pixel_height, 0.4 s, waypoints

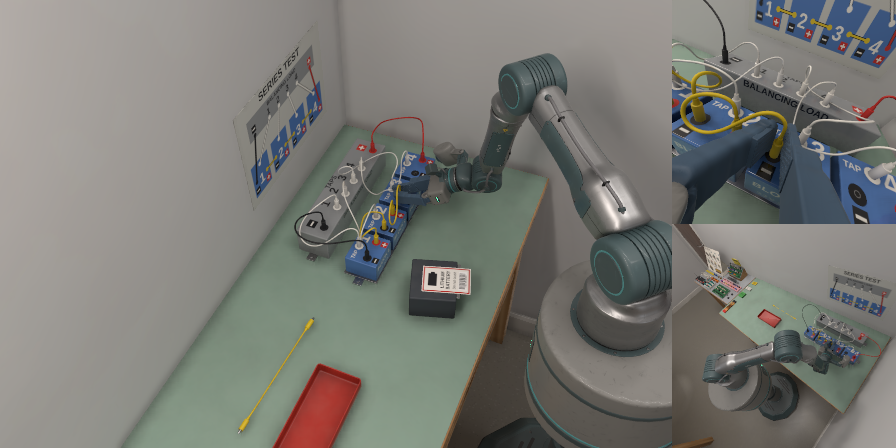R 70 1361 1307, -88 42 22, 24 0 97, 10. Camera 1447, -5 75 66, 100 7 0

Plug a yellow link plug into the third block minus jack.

R397190088500500501511
